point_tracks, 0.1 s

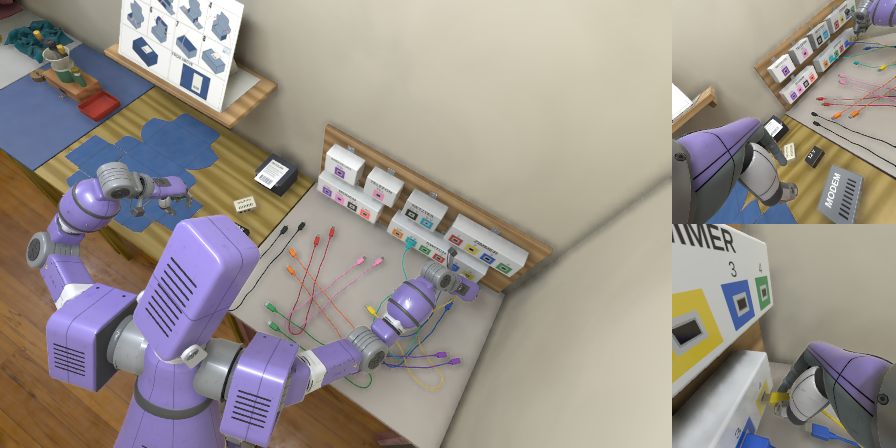R 426 192 1283, 24 -1 97, 81 55 -19, 3, tips 13 33 124, 17 57 126, 7 45 63, -10 44 55. L -449 -46 1124, -9 50 86, -77 51 -38, 15, tips 15 -25 124, 15 -68 125, 6 -43 75, -10 -40 67. Base. Camera 1251, 10 -50 -86
0: (467.8, 287.2, 1.167)
1: (461.3, 279.1, 1.286)
2: (467.4, 283.2, 1.281)
3: (0.013, 0.033, 0.124)
4: (0.017, 0.057, 0.126)
5: (0.007, 0.045, 0.063)
6: (-0.010, 0.044, 0.055)
10: (168.0, 182.3, 1.021)
11: (173.7, 210.0, 1.117)
12: (185.0, 203.9, 1.131)
13: (0.015, -0.025, 0.124)
14: (0.015, -0.068, 0.125)
15: (0.006, -0.043, 0.075)
16: (-0.010, -0.040, 0.067)
base: (0.000, 0.000, 0.000)

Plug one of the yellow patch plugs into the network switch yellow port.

0: (467.1, 288.4, 1.166)
1: (461.0, 280.4, 1.284)
2: (466.3, 283.9, 1.281)
3: (0.021, 0.060, 0.113)
4: (0.021, 0.030, 0.113)
10: (168.1, 182.2, 1.021)
11: (173.8, 210.0, 1.117)
12: (185.2, 203.8, 1.131)
13: (0.015, -0.025, 0.125)
14: (0.016, -0.068, 0.126)
15: (0.006, -0.043, 0.074)
